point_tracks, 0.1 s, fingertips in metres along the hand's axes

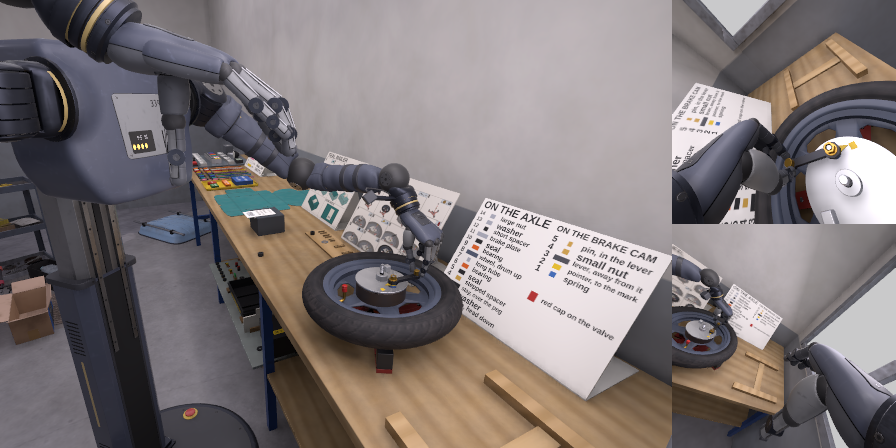R -109 -70 380, 23 89 39, 93 -32 18, 96, tips 15 -11 124, 21 103 125, 4 105 126, -13 105 122, -28 103 103. L 191 106 842, -1 94 33, -64 -26 72, 4, tips 15 -33 124, 16 -58 126, 7 -45 62, -10 -42 56, -22 -42 51. Base. Camera 523, 2 -94 -34
0: (186.5, 31.6, 0.333)
1: (175.5, 173.0, 0.370)
2: (283.8, 141.5, 0.391)
3 thumb: (0.015, -0.011, 0.124)
4 index: (0.021, 0.103, 0.125)
5 middle: (0.004, 0.105, 0.126)
6 ring: (-0.013, 0.105, 0.122)
7 little: (-0.028, 0.103, 0.103)
10: (421.9, 219.6, 0.803)
11: (413.0, 266.5, 0.851)
12: (421.4, 270.2, 0.834)
13 thumb: (0.015, -0.033, 0.124)
14 index: (0.016, -0.058, 0.126)
15 middle: (0.007, -0.045, 0.062)
16 ring: (-0.010, -0.042, 0.056)
17 little: (-0.022, -0.042, 0.051)
base: (0.000, 0.000, 0.000)

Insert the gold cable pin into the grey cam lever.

0: (186.6, 31.6, 0.333)
1: (175.6, 173.0, 0.370)
2: (283.9, 141.4, 0.391)
3 thumb: (0.015, -0.011, 0.123)
4 index: (0.021, 0.105, 0.125)
6 ring: (-0.013, 0.106, 0.122)
7 little: (-0.027, 0.103, 0.103)
10: (422.0, 219.7, 0.802)
11: (412.3, 266.3, 0.853)
12: (422.2, 270.6, 0.832)
13 thumb: (0.015, -0.029, 0.124)
14 index: (0.015, -0.062, 0.126)
16 ring: (-0.010, -0.043, 0.056)
17 little: (-0.021, -0.042, 0.050)
